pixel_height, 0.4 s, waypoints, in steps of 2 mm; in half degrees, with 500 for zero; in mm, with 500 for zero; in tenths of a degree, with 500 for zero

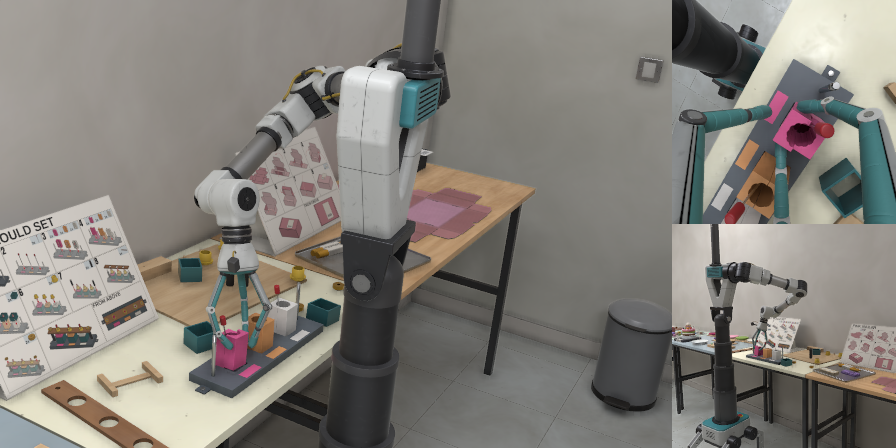R -119 828 1484, 12 96 -26, -86 23 46, 40, tips 0 -23 197, 25 10 198, -27 11 198. Base. Camera 1705, 3 35 94, 100 -9 0

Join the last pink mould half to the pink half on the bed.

R241339441500500500485t500500500i490499498m512498498 B500500500
